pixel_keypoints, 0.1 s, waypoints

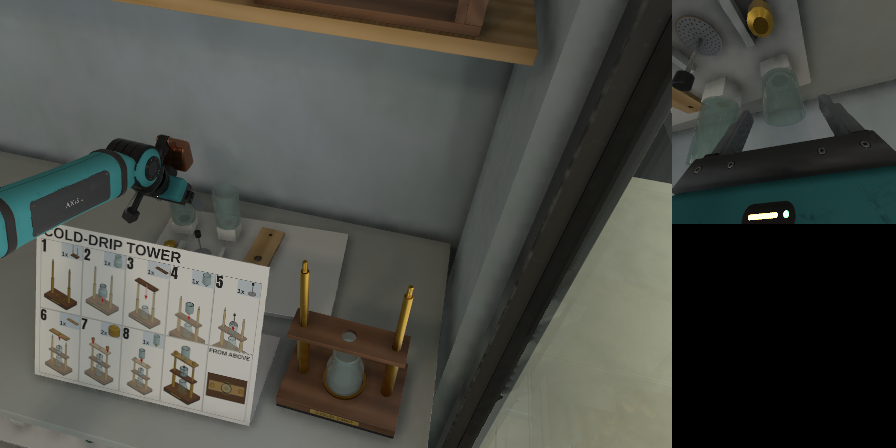R -361 -53 1198, 11 27 96, -96 -24 18, 92. Camera 1691, 5 -72 -69

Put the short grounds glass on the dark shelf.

R324445518368478517325462517
